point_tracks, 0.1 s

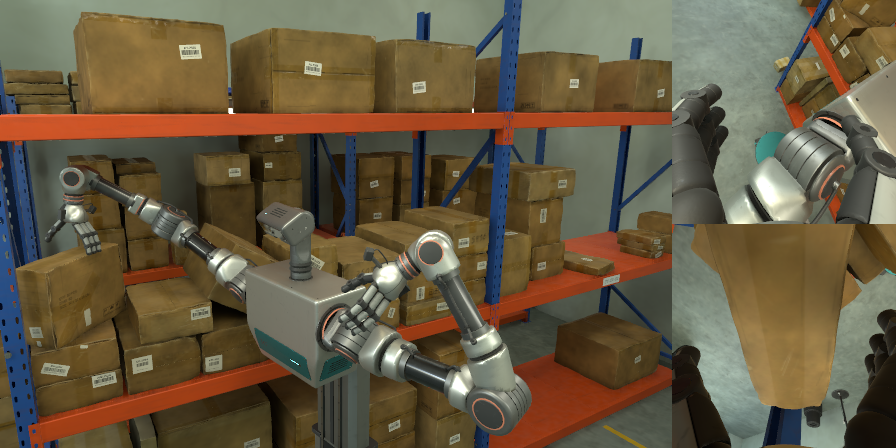R -885 74 1656, -16 97 20, 96 20 -20, 126, tips 0 -91 135, 23 88 137, 0 88 138, -23 88 138. L 30 184 1129, -78 57 25, -5 -46 89, 116, tips 0 68 145, 23 -66 147, 0 -66 147, -23 -66 147. Base. Camera 1997, 0 -98 -22
0: (71.9, 210.2, 1.633)
1: (51.6, 240.7, 1.671)
2: (88.8, 249.7, 1.641)
3: (0.000, -0.091, 0.135)
4: (0.023, 0.088, 0.137)
5: (0.000, 0.088, 0.138)
6: (-0.023, 0.088, 0.138)
10: (391.2, 275.2, 1.098)
11: (346.3, 286.5, 1.189)
12: (350.5, 322.8, 1.068)
13: (0.000, 0.068, 0.145)
14: (0.023, -0.066, 0.147)
15: (0.000, -0.066, 0.147)
16: (-0.023, -0.066, 0.147)
base: (0.000, 0.000, 0.000)

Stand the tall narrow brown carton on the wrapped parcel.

0: (69.4, 216.7, 1.640)
1: (51.0, 248.3, 1.678)
2: (88.0, 255.2, 1.646)
3: (0.000, -0.089, 0.136)
4: (0.023, 0.088, 0.138)
5: (0.000, 0.087, 0.139)
6: (-0.023, 0.087, 0.139)
10: (391.0, 275.2, 1.098)
11: (346.1, 286.5, 1.189)
12: (350.3, 322.8, 1.068)
